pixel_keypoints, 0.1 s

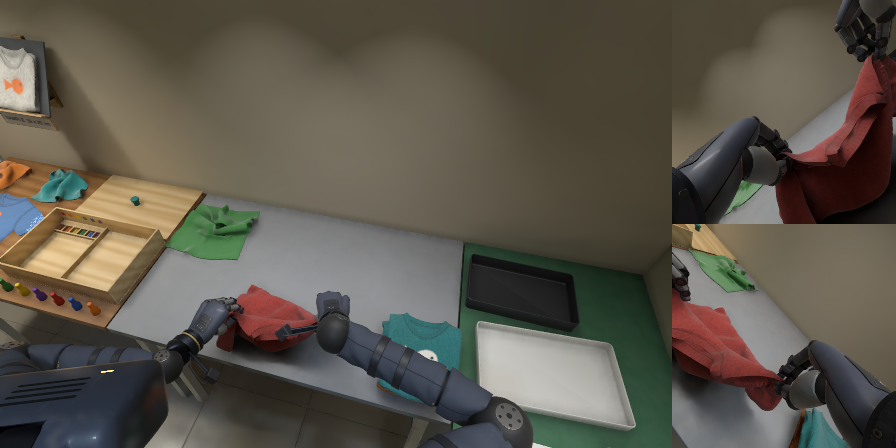R -24 237 955, 0 58 81, -8 -81 58, 0, tips 16 43 123, 21 57 126, 4 53 125, -13 48 122, -28 50 109. L -258 237 1012, 30 13 94, -35 94 -1, 0, tips 17 -44 122, 20 -58 126, 4 -52 124, -12 -50 122, -27 -52 110. Base. Camera 1020, -2 -69 -72

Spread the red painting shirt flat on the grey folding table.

R488609479490644484489632484t501516494i499485494m500496497r500500500l500500500 L370624479397629480399618481t500486494i500513495m501503499r500500500 B500500500
